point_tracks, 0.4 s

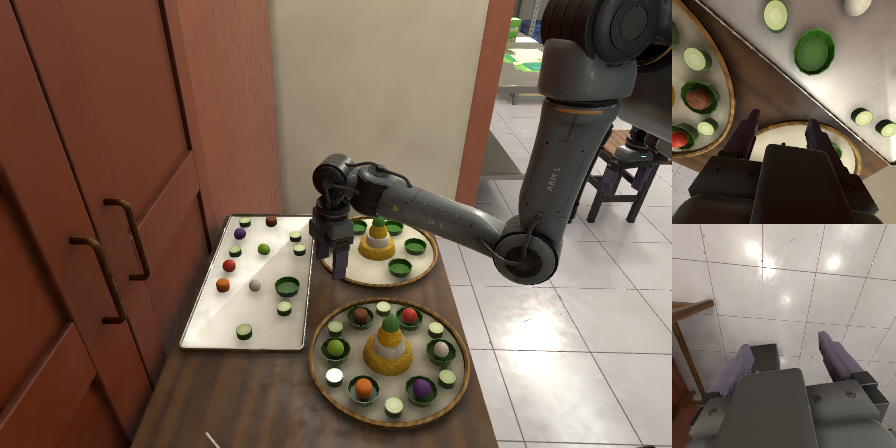R 817 -105 1264, 0 83 55, 97 -13 20, 94. L -12 84 950, -5 85 53, -46 -49 74, 67. Base. Camera 1462, 0 -83 -55
0: (636.6, 147.3, 1.198)
1: (603.8, 188.6, 1.253)
2: (637.5, 184.0, 1.276)
10: (331.9, 214.3, 0.887)
11: (320.6, 251.3, 0.983)
12: (339.0, 273.7, 0.918)
base: (0.000, 0.000, 0.000)

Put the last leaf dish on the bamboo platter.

0: (636.5, 147.4, 1.198)
1: (603.7, 188.6, 1.253)
2: (637.4, 184.1, 1.276)
10: (289.7, 221.7, 0.872)
11: (285.1, 257.7, 0.971)
12: (299.0, 281.6, 0.905)
